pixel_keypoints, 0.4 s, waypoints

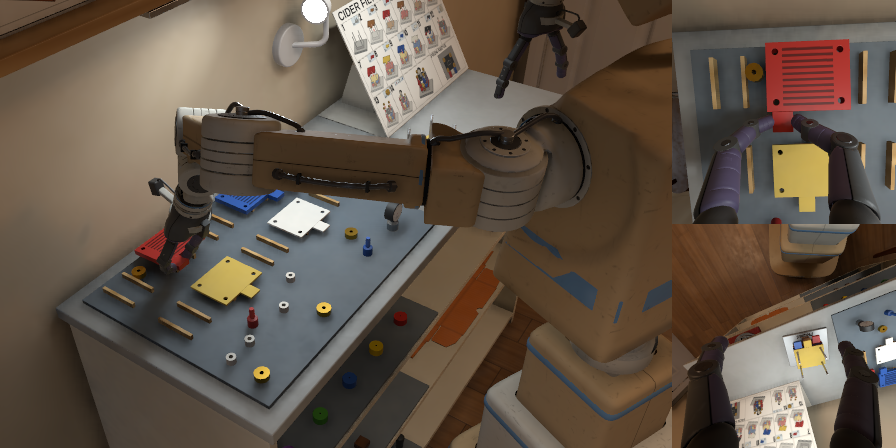R 349 -256 1300, 0 79 62, -86 32 -40, 126, tips 0 -74 146, 0 74 147. L -267 62 1246, -28 62 73, 55 -52 65, 17, tips 0 16 145, 0 -17 146. Base. Camera 871, 0 -78 -62

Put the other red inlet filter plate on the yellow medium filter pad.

R704189500 L368444452362508453352519460t500465477i500549463
